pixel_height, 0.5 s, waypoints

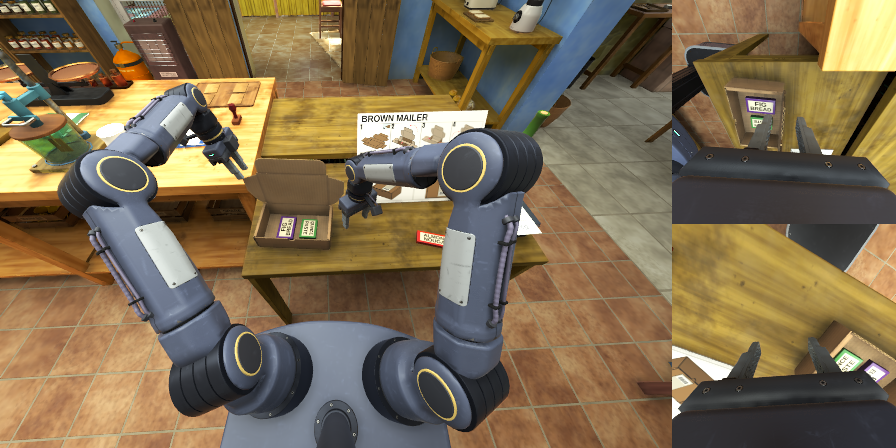R 66 607 449, -1 100 1, -84 0 -55, 68. L -304 488 555, 27 96 -2, 4 1 100, 34. Base. Head 2 54. Camera 704, 0 82 58, 100 0 0

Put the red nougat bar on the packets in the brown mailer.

R411226079500444499500 L240170216500500500500 B500500500 E501500
